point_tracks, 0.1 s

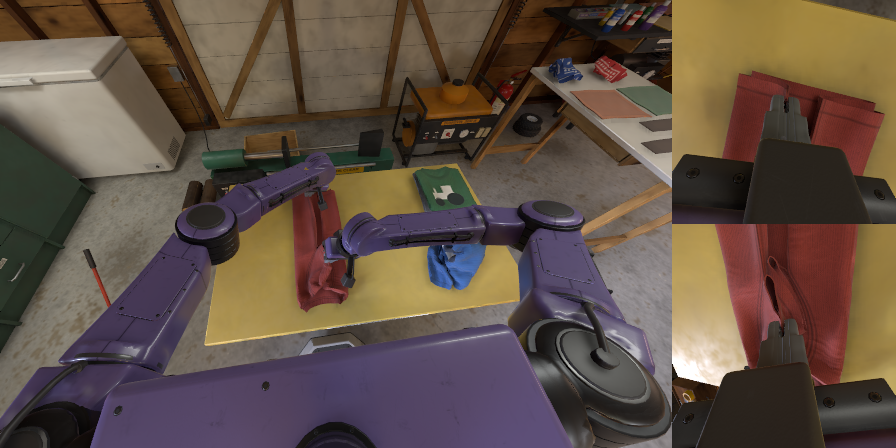R -19 97 655, -39 36 85, 91 3 41, 4. L -102 -118 827, -27 17 95, 95 -8 29, 3. Base. Head -8 58. Camera 686, 0 -53 -85
0: (346.2, 244.9, 0.553)
1: (324.7, 256.5, 0.650)
2: (332.2, 256.2, 0.660)
10: (313.1, 179.7, 0.713)
11: (310.3, 191.0, 0.830)
12: (304.2, 191.2, 0.824)
base: (0.000, 0.000, 0.000)
head: (-0.138, 1.011)

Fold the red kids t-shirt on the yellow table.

0: (358.3, 247.9, 0.578)
1: (333.8, 258.7, 0.671)
2: (341.1, 258.5, 0.683)
10: (318.3, 183.1, 0.725)
11: (314.1, 193.0, 0.842)
12: (307.7, 193.2, 0.834)
